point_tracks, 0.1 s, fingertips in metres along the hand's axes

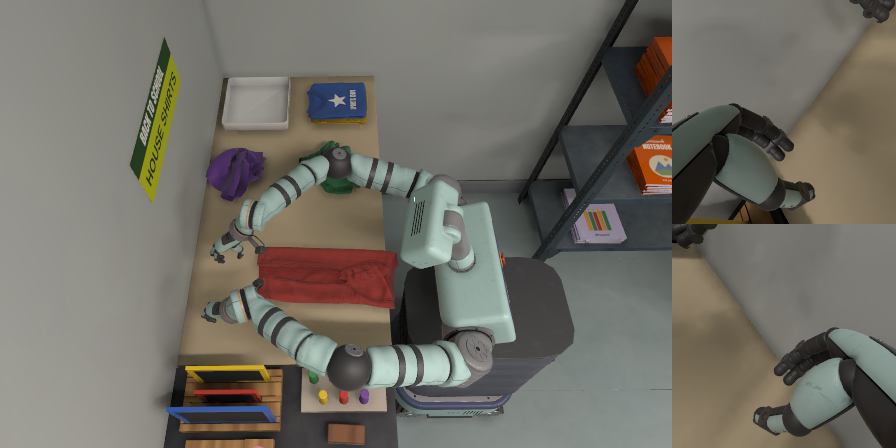R -298 95 1374, 1 51 86, -98 17 -9, 35, tips 13 15 104, 18 63 105, 3 63 105. L -297 249 1282, 1 52 85, 98 16 -11, 35, tips 13 -16 105, 18 -63 105, 4 -63 106. Base. Camera 2129, -1 -52 -86
0: (220.4, 235.9, 1.271)
1: (239.2, 254.9, 1.377)
2: (219.8, 258.4, 1.372)
3 thumb: (0.013, 0.015, 0.104)
4 index: (0.018, 0.063, 0.105)
5 middle: (0.003, 0.063, 0.105)
10: (212.1, 299.9, 1.180)
11: (232.4, 319.3, 1.279)
12: (212.5, 315.5, 1.285)
13 thumb: (0.013, -0.016, 0.105)
14 index: (0.018, -0.063, 0.105)
15 middle: (0.004, -0.063, 0.106)
base: (0.000, 0.000, 0.000)

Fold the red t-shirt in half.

0: (219.7, 236.7, 1.271)
1: (238.6, 255.6, 1.377)
2: (219.2, 259.1, 1.372)
10: (211.4, 300.8, 1.180)
11: (231.8, 320.0, 1.280)
12: (212.0, 316.3, 1.286)
14 index: (0.018, -0.063, 0.106)
base: (-0.009, -0.005, 0.000)
